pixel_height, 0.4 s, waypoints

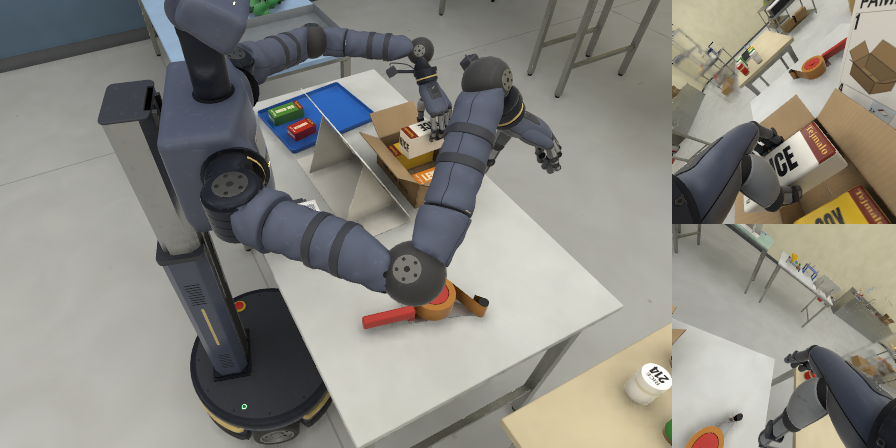R 318 579 660, 0 100 0, 98 0 18, 96, tips 15 -12 123, 21 106 124, 4 106 125, -13 107 122, -28 104 102. L 245 833 1102, -1 100 0, -42 0 91, 52, tips 16 -12 124, 21 -78 126, 4 -79 125, -13 -78 122, -28 -78 109. Base. Camera 1024, -2 75 67, 100 3 0

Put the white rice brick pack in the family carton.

R513163445 L423147124501501502485t501463490i499520496m500512497r500504500l500501500 B500500500
